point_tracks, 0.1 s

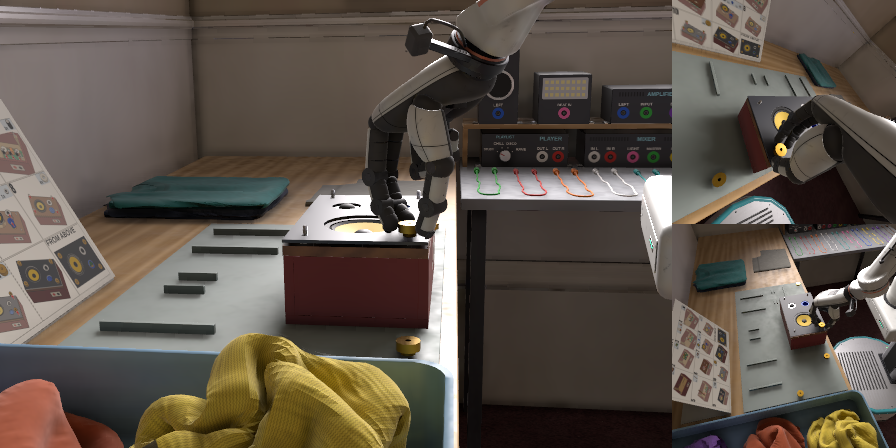R 87 -8 943, 2 97 23, -57 -17 80, 25, tips 21 43 176, 34 89 178, 9 90 177, -14 57 89, -31 57 78. Base. Camera 347, -2 -97 -23
0: (410.2, 112.7, 0.915)
1: (423.1, 219.8, 0.925)
2: (397.9, 213.3, 0.961)
3: (0.021, 0.043, 0.176)
4: (0.034, 0.089, 0.178)
5: (0.009, 0.090, 0.177)
6: (-0.014, 0.057, 0.089)
7: (-0.031, 0.057, 0.078)
base: (0.000, 0.000, 0.000)

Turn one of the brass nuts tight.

0: (410.4, 113.0, 0.915)
1: (422.8, 220.4, 0.924)
2: (397.5, 213.6, 0.961)
3: (0.021, 0.043, 0.177)
4: (0.033, 0.090, 0.178)
5: (0.009, 0.090, 0.178)
6: (-0.014, 0.057, 0.092)
7: (-0.031, 0.057, 0.080)
